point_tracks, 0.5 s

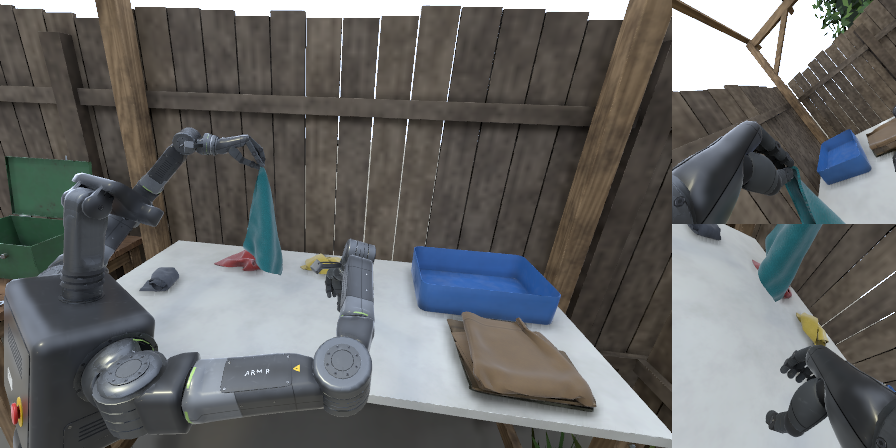R -2 225 909, -4 94 35, -35 -34 87, 58, tips 15 10 124, 21 83 125, 4 83 125, -13 83 122, -28 86 109. L -241 -189 972, 68 65 34, -73 67 15, 0, tips 13 -38 124, 21 -50 126, 3 -51 126, -12 -47 121, -27 -49 110. Base. Camera 641, 4 -94 -35
0: (335.9, 263.0, 0.868)
1: (339.1, 306.8, 0.875)
2: (330.0, 292.1, 0.944)
3: (0.015, 0.010, 0.124)
4: (0.021, 0.083, 0.125)
5: (0.004, 0.083, 0.125)
6: (-0.013, 0.083, 0.122)
7: (-0.028, 0.086, 0.109)
10: (228.5, 134.5, 0.931)
11: (256.5, 165.3, 0.973)
12: (260.9, 160.8, 0.970)
13: (0.013, -0.038, 0.124)
14: (0.021, -0.050, 0.126)
15: (0.003, -0.051, 0.126)
16: (-0.012, -0.047, 0.121)
17: (-0.027, -0.049, 0.110)
base: (0.000, 0.000, 0.000)

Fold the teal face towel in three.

0: (335.8, 263.0, 0.867)
1: (339.1, 306.8, 0.875)
2: (330.0, 292.1, 0.943)
6: (-0.012, 0.082, 0.122)
7: (-0.027, 0.086, 0.109)
10: (233.4, 135.7, 0.927)
11: (261.3, 166.6, 0.969)
12: (265.7, 162.1, 0.965)
13: (0.018, -0.066, 0.112)
14: (0.019, -0.032, 0.118)
15: (0.004, -0.043, 0.121)
